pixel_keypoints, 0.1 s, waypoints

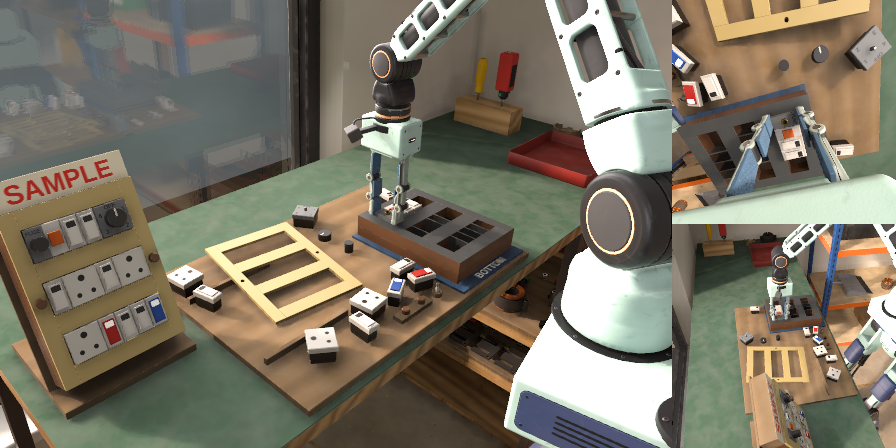R 97 -31 1139, -2 87 49, -71 -35 61, 43. Base. Camera 611, 2 -87 -49

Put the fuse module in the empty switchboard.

R553388499560483501539469496 B500500500
